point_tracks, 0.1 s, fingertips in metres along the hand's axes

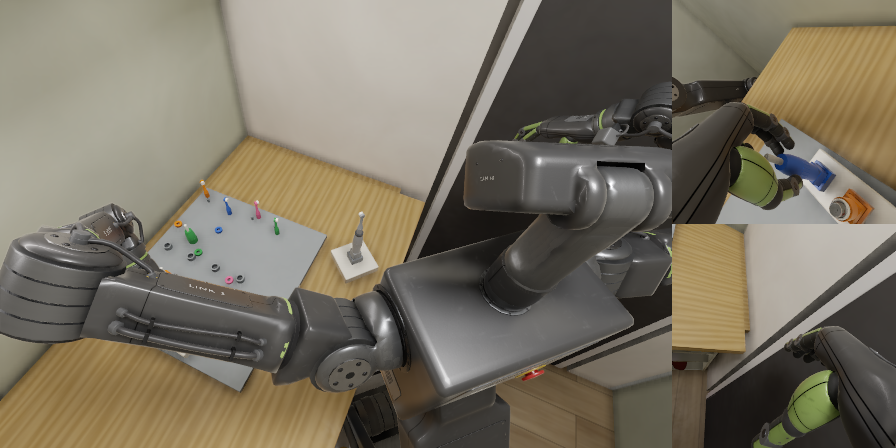R 435 -132 735, -5 58 81, -57 -68 45, 96, tips 15 -12 123, 21 106 124, 4 106 125, -13 107 122, -28 104 102. L -353 193 692, -5 58 81, -62 -65 43, 29, tips 15 -24 124, 24 -68 125, 6 -69 126, -10 -41 61, -22 -41 55. Base. Camera 848, 5 -58 -81
0: (568.5, 116.1, 0.637)
1: (558.3, 178.9, 0.709)
2: (513.3, 146.8, 0.761)
3 thumb: (0.015, -0.012, 0.123)
4 index: (0.021, 0.106, 0.124)
5 middle: (0.004, 0.106, 0.125)
6 ring: (-0.013, 0.107, 0.122)
7 little: (-0.028, 0.104, 0.102)
10: (138.1, 293.1, 0.595)
11: (158.1, 308.2, 0.703)
12: (167.8, 326.9, 0.682)
13 thumb: (0.015, -0.024, 0.124)
14 index: (0.024, -0.068, 0.125)
15 middle: (0.006, -0.069, 0.126)
16 ring: (-0.010, -0.041, 0.061)
17 little: (-0.022, -0.041, 0.055)
base: (0.000, 0.000, 0.000)

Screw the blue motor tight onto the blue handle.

0: (568.5, 116.1, 0.637)
1: (558.2, 178.9, 0.708)
2: (513.3, 146.8, 0.761)
10: (138.4, 294.0, 0.594)
11: (153.6, 312.5, 0.697)
12: (172.7, 323.2, 0.687)
14 index: (0.024, -0.069, 0.125)
15 middle: (0.007, -0.069, 0.126)
16 ring: (-0.010, -0.041, 0.063)
17 little: (-0.021, -0.039, 0.058)
